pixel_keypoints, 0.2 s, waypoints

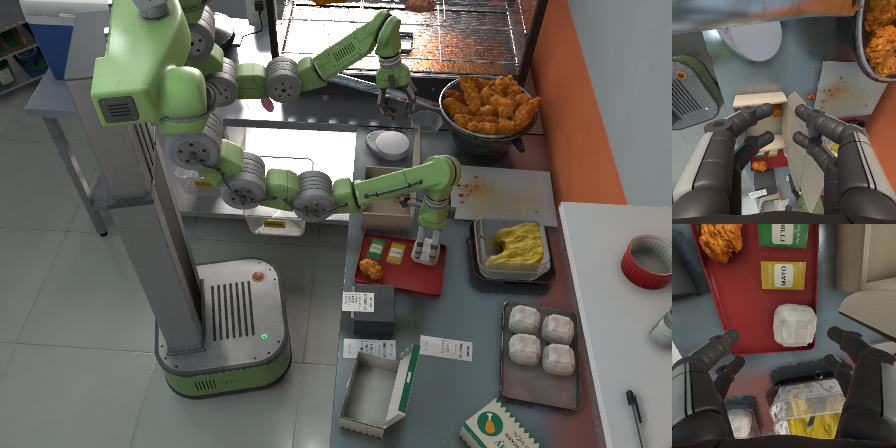R 247 39 1646, 0 64 77, 26 -75 61, 98, tips 18 -57 146, 18 57 147, -18 57 147, -18 -57 146. L 182 -321 1766, 23 74 63, 96 -8 -25, 23, tips 18 19 146, 18 -19 147, -18 -19 146, -18 19 147. Base. Camera 1391, -1 -64 -77

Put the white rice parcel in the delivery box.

R597473510587545508595492511t500500500i500500500m500500500r500500500 L555275500571328499553332501t500500500i500500499m500500500r500500499 B500500500
